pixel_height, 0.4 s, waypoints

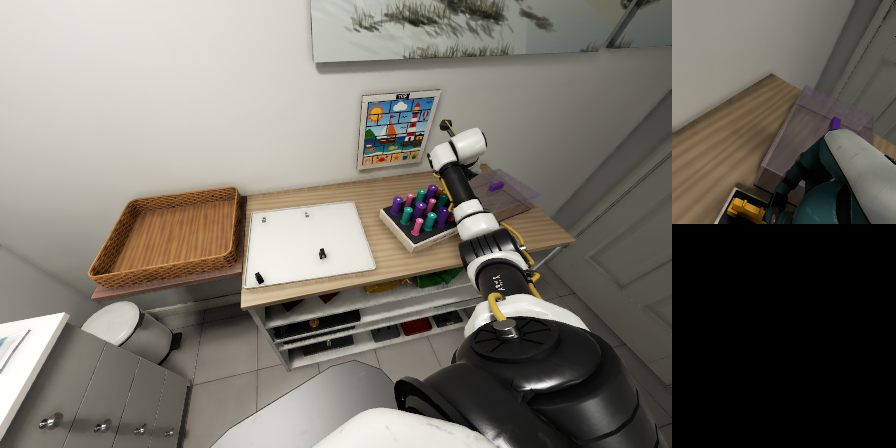R 398 484 685, -16 94 30, 89 1 45, 1, tips 15 36 124, 16 60 125, 7 45 63, -10 43 56, -22 42 51. Base. Head -29 46. Camera 640, 0 73 69, 100 0 0

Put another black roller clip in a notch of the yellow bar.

R449181130501500499499t502512496i502488496m500500500r500500500l501499501
